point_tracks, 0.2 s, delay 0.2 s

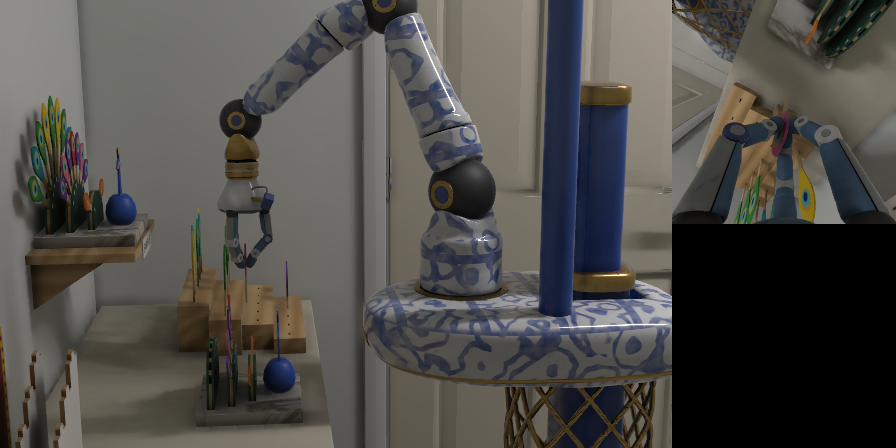R -165 66 1779, 1 99 13, -100 2 -7, 0, tips 0 -8 146, 4 4 145, -5 4 145. Base. Camera 1394, -1 -98 -20
0: (241.5, 193.1, 1.763)
1: (248.8, 259.4, 1.780)
2: (237.6, 259.7, 1.779)
3: (0.000, -0.008, 0.146)
4: (0.004, 0.004, 0.145)
5: (-0.005, 0.004, 0.145)
base: (0.000, 0.000, 0.000)

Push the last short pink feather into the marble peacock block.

0: (232.3, 214.8, 1.711)
1: (251.5, 284.0, 1.700)
2: (214.4, 284.6, 1.696)
3: (0.000, 0.022, 0.123)
4: (-0.029, -0.017, 0.108)
5: (0.029, -0.016, 0.108)
